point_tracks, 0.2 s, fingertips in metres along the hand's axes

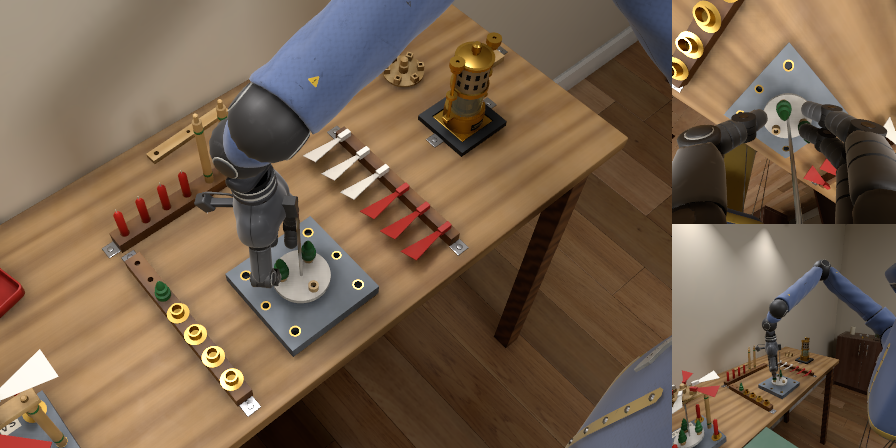R -87 46 1185, 9 53 85, 14 -85 51, 40, tips 0 -32 177, 15 30 178, -15 31 178. Base. Camera 1972, 0 -55 -84
0: (261.5, 210.5, 1.084)
1: (271.8, 272.8, 1.170)
2: (279.1, 237.2, 1.201)
3 thumb: (0.000, -0.032, 0.177)
4 index: (0.015, 0.030, 0.178)
5 middle: (-0.015, 0.031, 0.178)
base: (0.000, 0.000, 0.000)

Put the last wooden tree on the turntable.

0: (256.2, 194.7, 1.066)
1: (262.9, 259.4, 1.152)
2: (278.9, 224.8, 1.181)
3 thumb: (0.000, -0.033, 0.176)
